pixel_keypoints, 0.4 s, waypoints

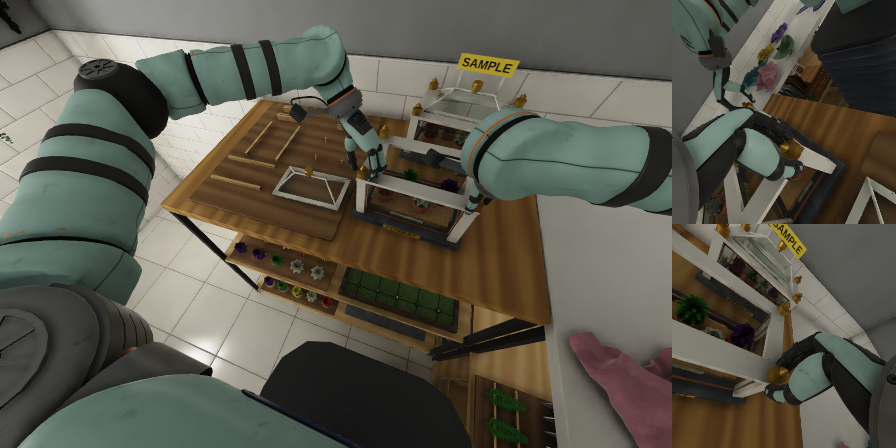R 254 -38 421, 6 55 83, 75 -58 32, 27, tips 13 19 104, 17 60 105, 4 59 105. L 56 -112 485, 6 55 83, -76 -51 40, 28, tips 13 -19 105, 20 -59 105, 5 -59 105. Base. Head 20 47. Camera 494, -6 -55 -83

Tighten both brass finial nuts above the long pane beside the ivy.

R677387502639484486638451515t500500500i500500500m500501499 L528340500513420486539420513t500500500i500500500m500500500 B500500500 E499500
